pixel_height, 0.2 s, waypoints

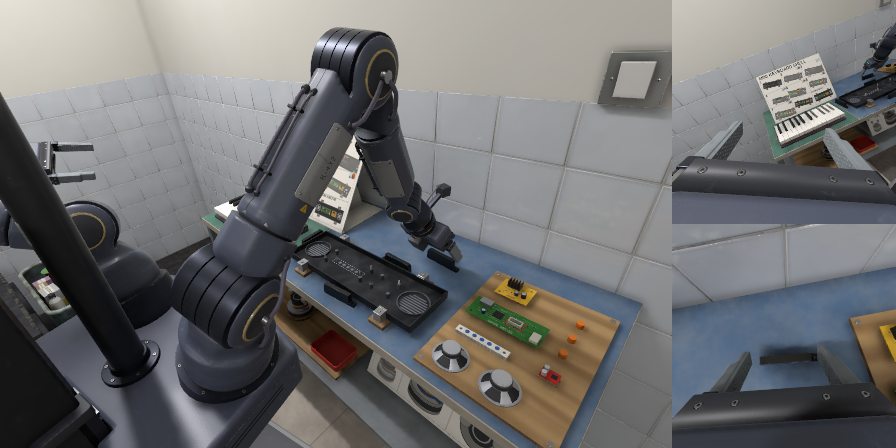R 210 510 702, 47 82 34, 59 0 -80, 89. L -667 249 848, 84 22 49, 39 38 -84, 110. Base. Camera 546, -5 51 86, 100 10 0

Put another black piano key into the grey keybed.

R440252023500500500500 L088160297500500500500 B500500500
